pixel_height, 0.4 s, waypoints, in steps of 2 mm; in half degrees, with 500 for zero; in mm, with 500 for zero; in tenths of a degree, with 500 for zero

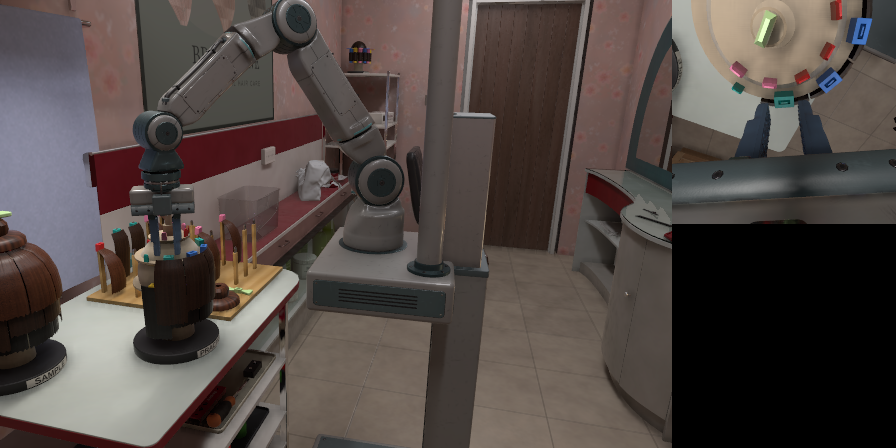R -321 311 912, 0 100 1, 97 0 26, 26. Base. Camera 1355, 0 27 96, 100 -2 0

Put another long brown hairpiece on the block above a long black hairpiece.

R166194570501477501503 B500500500
